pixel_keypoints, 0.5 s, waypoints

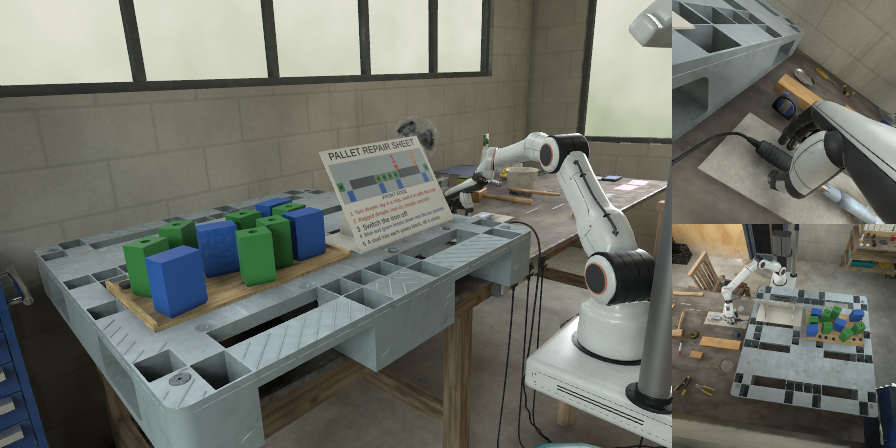R 462 3 1737, -1 98 22, -70 -16 69, 53, tips 21 29 177, 30 104 178, 6 104 178, -18 104 173, -39 108 155. Base. Camera 1396, -6 -96 -28

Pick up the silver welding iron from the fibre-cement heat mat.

R619457501625505503610500499t500502500i500497500m500497499r500498500l500498500
